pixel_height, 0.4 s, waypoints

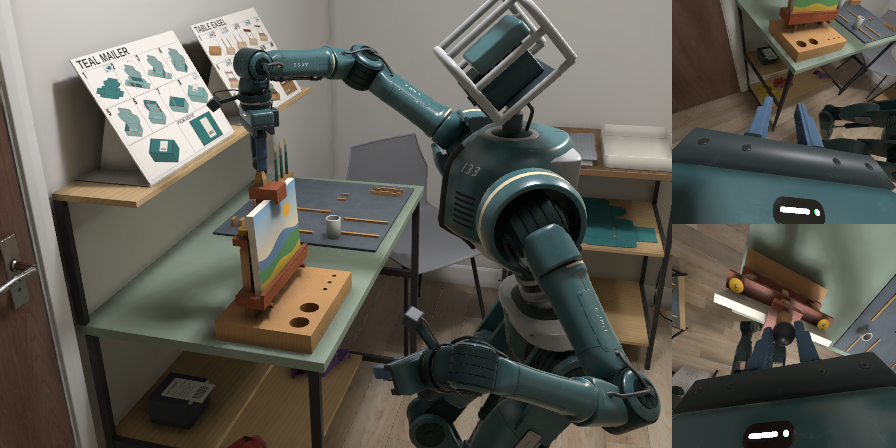R -176 473 1451, 0 100 0, -34 0 94, 29. L 70 668 967, -48 48 73, 83 1 55, 32. Base. Camera 835, -1 39 92, 100 3 0

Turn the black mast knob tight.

R258162362500589501471 L390367167 B500500500
